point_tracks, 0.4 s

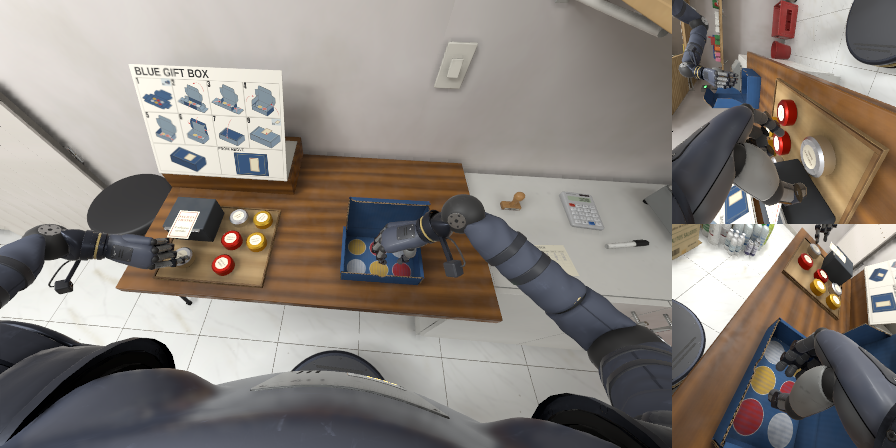R 142 90 641, 6 53 84, -99 -7 12, 25, tips 15 27 124, 21 67 126, 4 67 125, -13 68 122, -28 70 109. L -439 76 679, 26 -6 97, -91 -35 22, 46, tips 15 -5 124, 15 -89 125, 6 -43 74, -10 -40 66, -21 -39 60. Base. Head 7 57. Camera 1546, 0 -54 -84
0: (398.3, 235.4, 0.540)
1: (400.4, 259.5, 0.638)
2: (382.3, 258.0, 0.644)
3: (0.015, 0.027, 0.124)
4: (0.021, 0.067, 0.126)
5: (0.004, 0.067, 0.125)
6: (-0.013, 0.068, 0.122)
7: (-0.028, 0.070, 0.109)
10: (123.6, 260.3, 0.563)
11: (161.7, 246.9, 0.686)
12: (180.7, 256.1, 0.672)
13: (0.015, -0.005, 0.124)
14: (0.015, -0.089, 0.125)
15: (0.006, -0.043, 0.074)
16: (-0.010, -0.040, 0.066)
17: (-0.021, -0.039, 0.060)
base: (0.000, 0.000, 0.000)
head: (0.115, 0.997)

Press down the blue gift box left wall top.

0: (362.0, 232.2, 0.551)
1: (371.1, 256.3, 0.649)
2: (353.0, 255.8, 0.654)
3: (0.015, 0.027, 0.125)
5: (0.004, 0.068, 0.125)
7: (-0.028, 0.069, 0.109)
15: (0.006, -0.043, 0.075)
17: (-0.021, -0.039, 0.059)
head: (0.113, 0.995)
